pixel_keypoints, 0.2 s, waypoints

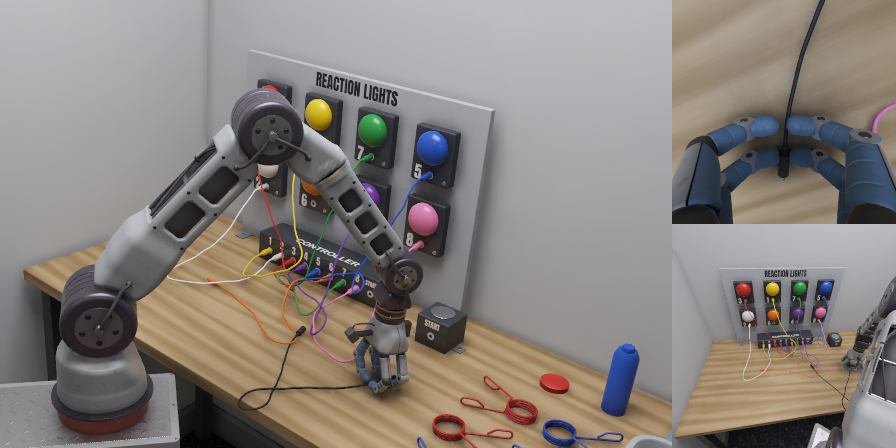R 80 317 1562, -14 93 35, -48 -37 79, 7, tips 19 -12 130, 18 11 130, -18 13 131, -18 -12 131. Base. Camera 893, 8 -92 -39

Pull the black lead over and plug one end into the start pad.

R549658500542742502537734498t500503500i500495500m500500499r500498500 B500500500
